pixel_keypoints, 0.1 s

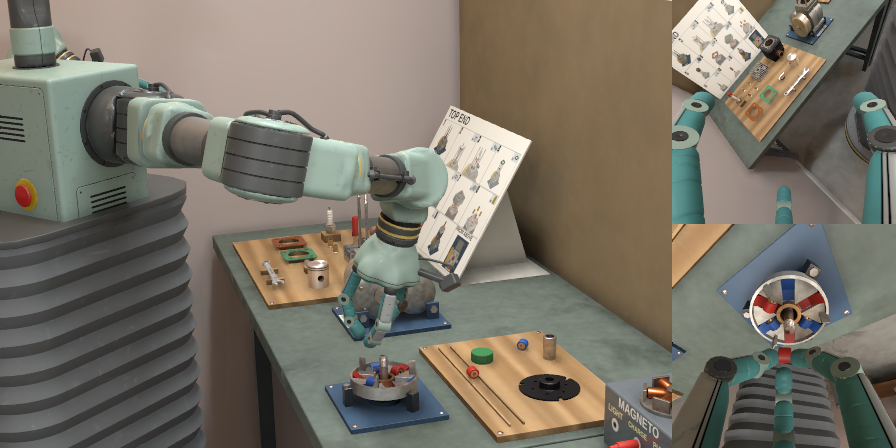R 46 154 1500, -23 90 37, -74 8 -67, 12, tips 0 -14 146, 13 8 146, -11 6 145. L -397 -197 2055, 76 65 2, -21 27 -94, 142, tips 0 82 147, 71 -41 147, -71 -41 147. Base. Camera 669, -4 -96 -28

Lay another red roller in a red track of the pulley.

R548572505531682501519687502t500502498i498497499m500500500 L248287500278359500311336500 B500500500
